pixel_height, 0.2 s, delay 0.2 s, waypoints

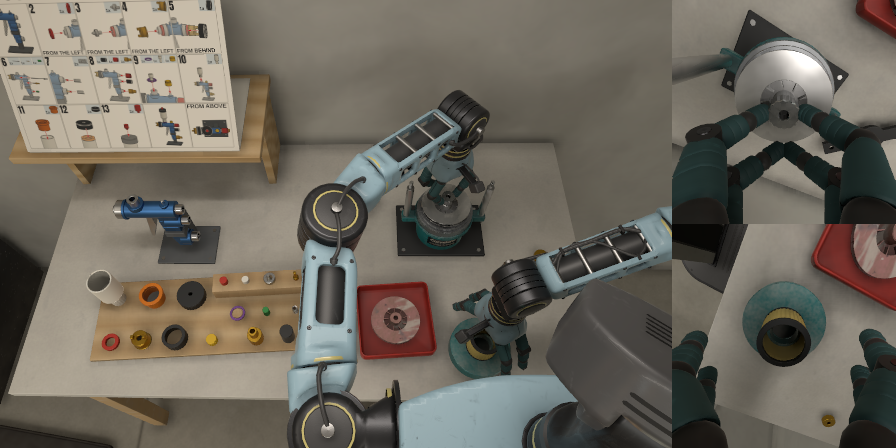R 240 927 285, 0 100 0, -48 0 88, 112, tips 18 -73 127, 19 72 128, -19 72 128, -19 -72 128. L 181 885 575, 0 100 0, -89 0 -46, 20, tips 19 18 130, 19 -19 131, -19 -5 127, -19 5 127. Base. Camera 1032, -4 87 49, 100 4 0

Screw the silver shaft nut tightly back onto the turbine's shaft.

R488333106500499500500t500499500i500501499m500500500r500500500 L449188147499594500486t499482493i499531484m500514492r500486492 B500500500
